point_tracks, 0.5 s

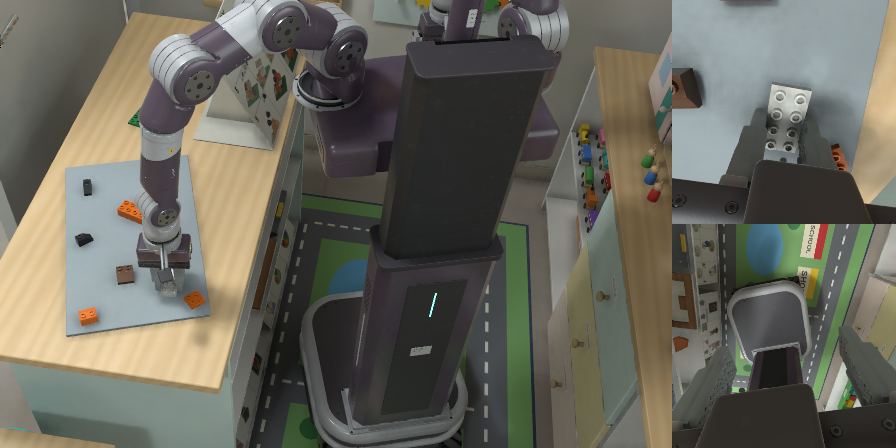R 228 -371 1818, -6 66 75, 98 -10 17, 94. L -327 114 1555, -6 66 75, 100 3 6, 31. Base. Camera 2065, 6 -66 -75
0: (442.8, 16.9, 1.728)
1: (410.4, 63.1, 1.808)
2: (458.0, 59.9, 1.827)
10: (162.6, 241.6, 1.465)
11: (181.5, 281.3, 1.556)
12: (155.5, 280.5, 1.553)
base: (0.000, 0.000, 0.000)

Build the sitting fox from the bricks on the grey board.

0: (442.9, 17.0, 1.727)
1: (410.5, 63.2, 1.808)
2: (458.1, 59.9, 1.827)
10: (159.1, 207.7, 1.451)
11: (176.2, 249.8, 1.541)
12: (155.3, 248.8, 1.540)
